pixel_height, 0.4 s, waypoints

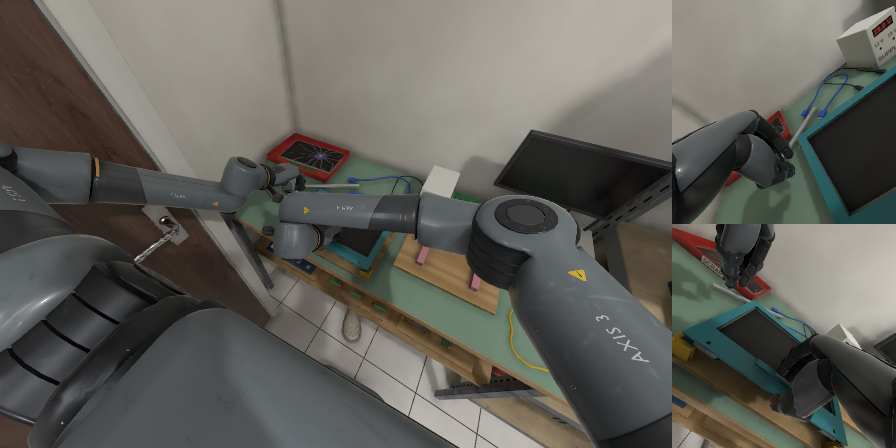R -29 542 369, 8 99 12, 52 -14 84, 27, tips 17 25 124, 26 69 124, 6 69 124, -14 43 57. L -124 493 526, 13 97 21, -51 25 -82, 5, tips 17 -36 124, 24 -57 124, 6 -58 124, -13 -40 67. Base. Camera 603, 0 78 62, 100 0 0

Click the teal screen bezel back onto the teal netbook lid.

R325240058500500500485t502518495i500491498m499492497r500500500 L296191110500500500501t500500500i500500500m500500500r500500500 B500500500
